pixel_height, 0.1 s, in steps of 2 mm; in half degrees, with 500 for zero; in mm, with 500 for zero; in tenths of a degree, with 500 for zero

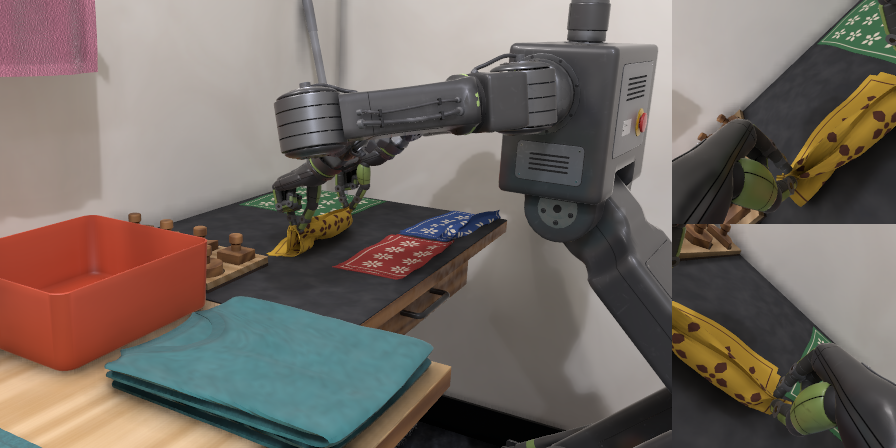R 39 380 1519, -8 100 4, -91 -9 40, 0, tips 16 38 123, 19 53 125, 7 45 63, -10 43 56, -22 42 51. L -66 379 1339, -8 100 5, 79 9 -61, 0, tips 15 -38 123, 16 -55 124, 7 -45 63, -10 -43 56, -22 -42 51. Base. Camera 1201, 1 27 96, 100 -2 0

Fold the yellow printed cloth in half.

R354210403501500501501t500513495i501486494m500500501r500500500l500500500 L303231404501500502500t501486495i502514494m500500500r500500500l500500500
